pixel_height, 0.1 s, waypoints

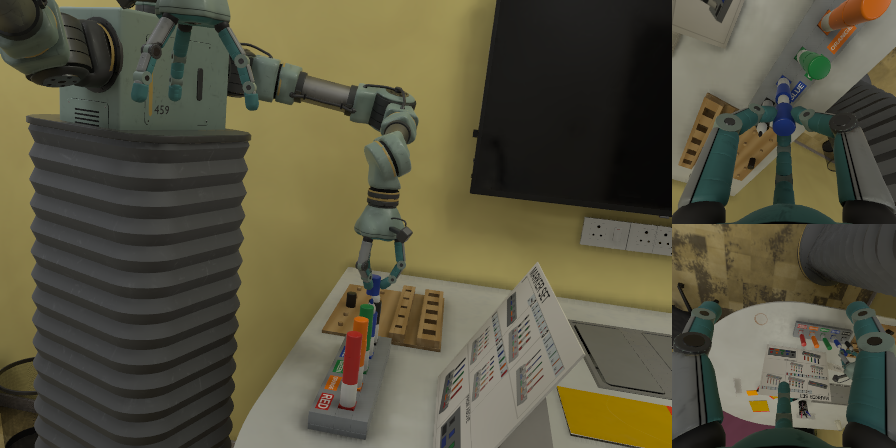R -191 17 794, 0 100 0, 52 0 85, 142, tips 0 -82 147, 71 41 147, -71 41 147. L 104 344 1086, 0 100 0, -58 0 -81, 18, tips 0 18 145, 15 -8 146, -14 -8 146. Base. Camera 534, 2 21 98, 100 -9 0

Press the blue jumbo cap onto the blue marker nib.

R189093517500500500500 L373282186500500499486t500477487i470517478m529518477 B500500500
